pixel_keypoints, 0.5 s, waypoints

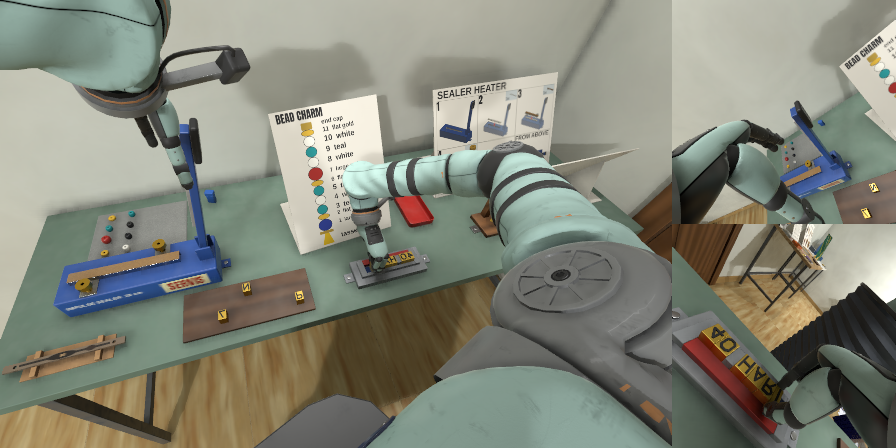R 90 95 742, -3 65 76, 30 73 -61, 9, tips 13 23 105, 13 52 106, 6 37 53. L -194 -79 371, -3 65 76, 59 62 -51, 81, tips 13 10 103, 18 -89 104, 3 -90 105. Base. Camera 661, 3 -65 -76

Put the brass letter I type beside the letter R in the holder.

R544511499535549502540568496t500496500i500504500m500500500 L287236500 B500500500
